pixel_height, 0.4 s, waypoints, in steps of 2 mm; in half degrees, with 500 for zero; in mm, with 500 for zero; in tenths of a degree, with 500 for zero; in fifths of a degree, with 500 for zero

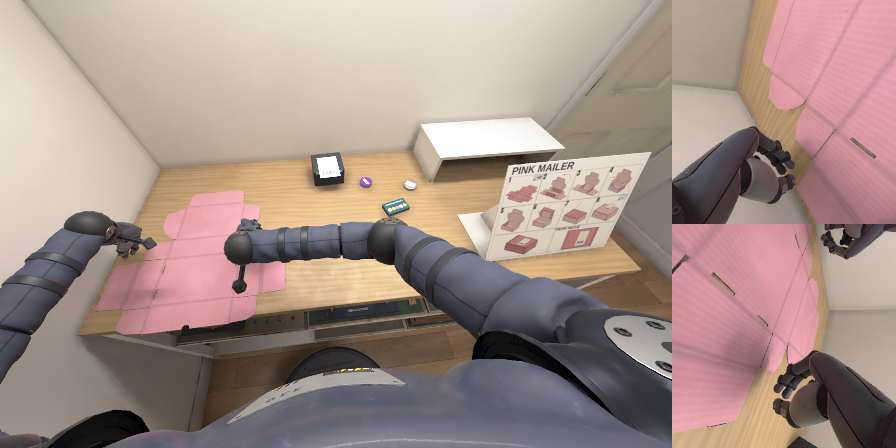R -218 595 372, 40 74 55, -90 20 39, 5, tips 15 37 124, 24 57 125, 6 56 125, -10 40 66, -21 39 59. L -624 597 319, -49 83 -28, 10 -27 -96, 5, tips 15 -37 124, 24 -56 126, 6 -57 125, -10 -40 66, -22 -39 60. Base. Head -10 55. Camera 1450, 0 81 58, 100 0 0

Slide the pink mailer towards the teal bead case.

R263238425500499501501t500499500i501500500m500500500r500500500l500500500 L127252425500500500499t500500500i500500500m501500500r500500500l500500500
